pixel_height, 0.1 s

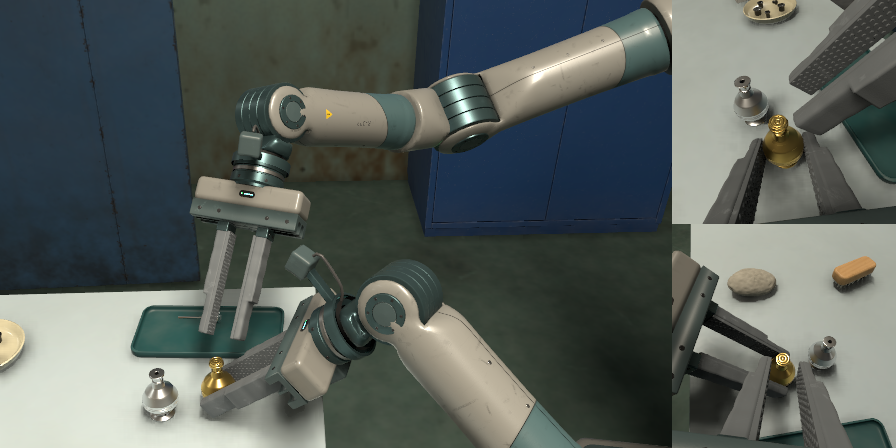R -120 543 648, -19 72 -67, -96 0 27, 27. L -122 612 618, -74 65 18, 24 0 97, 40. Camera 634, 1 53 85, 100 -1 0

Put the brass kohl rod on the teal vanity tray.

R221331088 L222388023500500501492
